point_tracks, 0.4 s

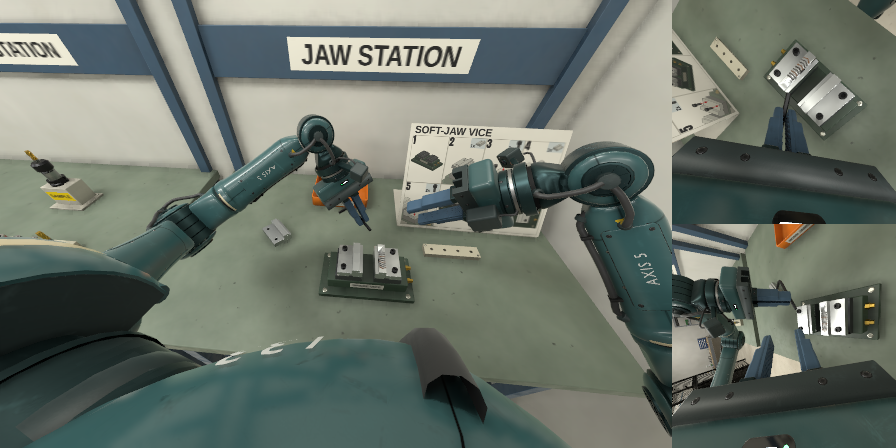R 148 -20 394, -70 18 69, 68 49 56, 31. L 58 -14 514, 46 72 52, -83 56 -5, 6. Base. Head 20 46. Camera 521, 0 -69 -72
0: (502.1, 193.4, 0.310)
1: (412.1, 204.1, 0.380)
2: (425.6, 218.9, 0.408)
10: (336.2, 173.3, 0.452)
11: (355.5, 220.2, 0.514)
12: (364.7, 213.9, 0.515)
base: (0.000, 0.000, 0.000)
head: (0.353, 0.803)

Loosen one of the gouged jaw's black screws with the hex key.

0: (471.7, 200.5, 0.336)
1: (392.8, 209.4, 0.406)
2: (406.8, 223.0, 0.434)
10: (335.2, 179.8, 0.409)
11: (361.1, 229.7, 0.464)
12: (370.1, 226.4, 0.455)
